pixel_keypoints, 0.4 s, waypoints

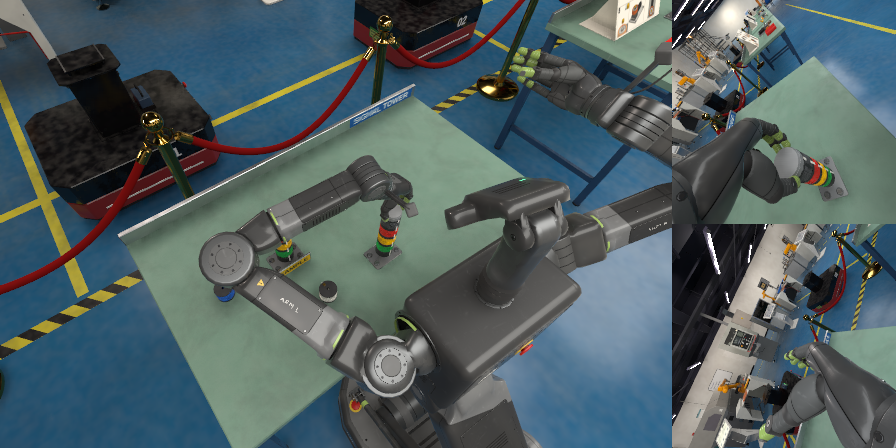R 356 -305 703, -93 -34 13, 33 -60 73, 96, tips 15 -12 123, 21 106 124, 4 106 125, -13 107 122, -28 104 102. L 143 -34 931, -1 56 83, -70 59 -41, 42, tips 16 -18 124, 24 -74 125, 6 -75 125, -10 -43 56, -22 -42 51. Base. Camera 970, 1 -56 -83

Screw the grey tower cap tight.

R750286500687273500684247500t500500500 L563432501549485506562472496t499466490i498515496m500516495r500500500l500500500 B500500500
